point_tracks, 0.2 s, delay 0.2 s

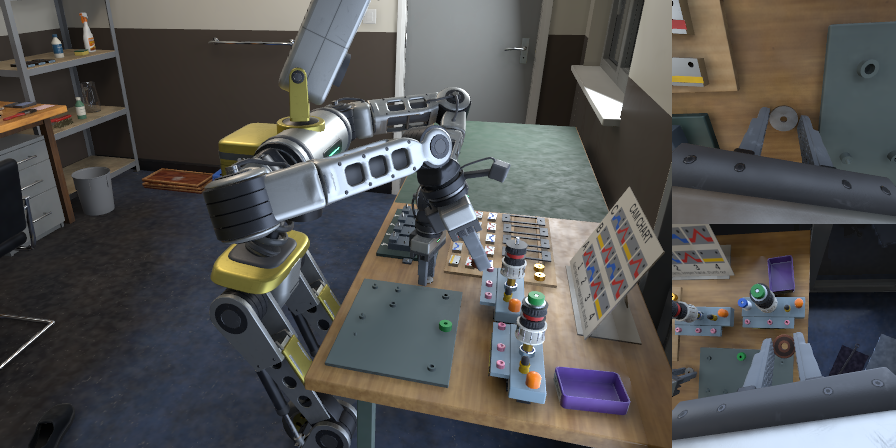R 233 53 867, 48 80 35, -5 43 -90, 25. L 224 129 1331, 1 90 43, -53 37 -76, 36. Base. Camera 703, -2 -90 -43
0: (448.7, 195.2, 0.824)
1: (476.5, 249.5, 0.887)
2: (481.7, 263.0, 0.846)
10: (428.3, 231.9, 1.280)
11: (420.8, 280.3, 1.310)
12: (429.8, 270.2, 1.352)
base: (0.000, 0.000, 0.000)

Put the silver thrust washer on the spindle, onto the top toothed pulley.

0: (448.7, 195.2, 0.824)
1: (477.2, 251.2, 0.881)
2: (481.1, 261.1, 0.852)
10: (428.3, 231.8, 1.280)
11: (422.0, 279.0, 1.315)
12: (428.9, 271.3, 1.348)
